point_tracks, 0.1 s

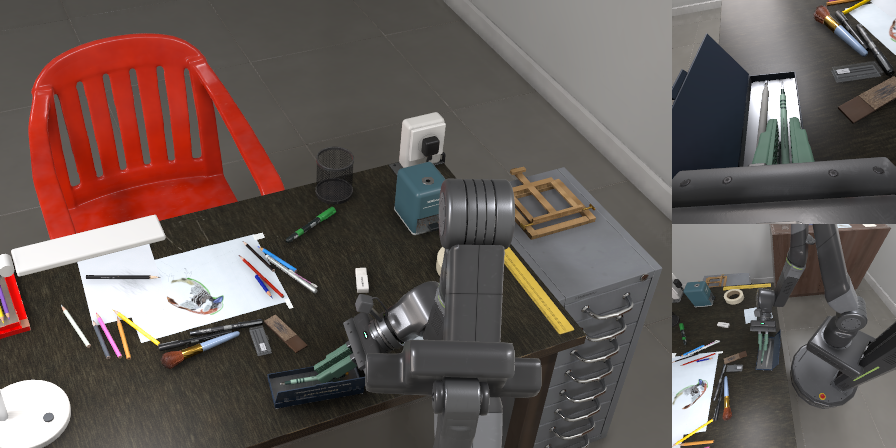R -22 265 1770, -82 54 20, -24 -64 73, 12. Camera 2129, 3 -76 -65
0: (378.0, 336.6, 1.746)
1: (324.7, 377.9, 1.758)
2: (320.6, 364.4, 1.782)

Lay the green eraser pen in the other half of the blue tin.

0: (379.4, 329.5, 1.733)
1: (325.9, 371.7, 1.745)
2: (321.3, 356.4, 1.772)
